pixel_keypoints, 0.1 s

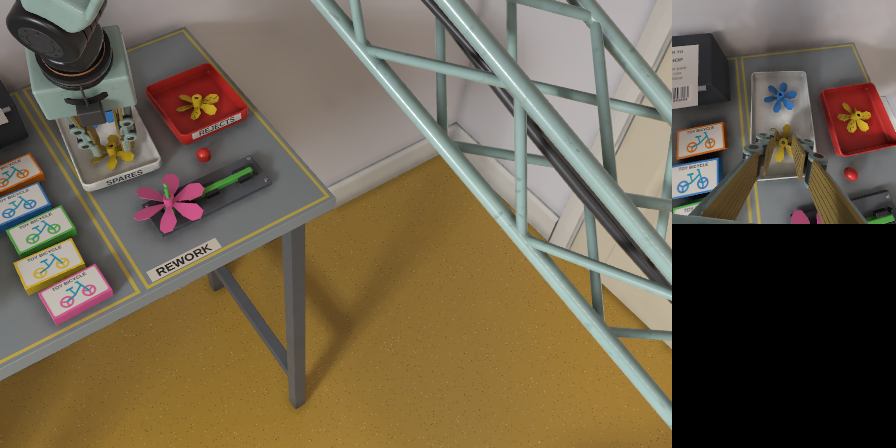R -353 -133 1138, -12 31 94, 96 -21 19, 32. Camera 871, 3 -61 -79

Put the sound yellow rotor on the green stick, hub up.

R260317500264374502284369498
